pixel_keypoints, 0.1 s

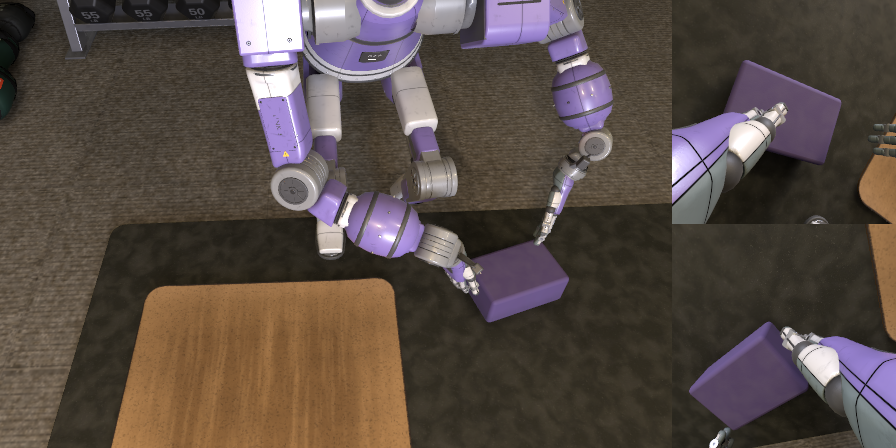R 331 70 1261, 78 -29 55, -21 71 67, 30, tips 56 104 74, 27 143 97, 5 153 102, -18 145 97. L 431 -38 1349, -90 23 37, -37 -85 -37, 30, tips 56 -104 74, 27 -143 97, 4 -155 100, -17 -145 97. Camera 1233, -2 -65 -76

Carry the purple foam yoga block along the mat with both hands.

R611572500652532498642557502t501500500i500500500m500499501r500500500 L743459501688468488694498492t501500500i500500500m500500500r500501501
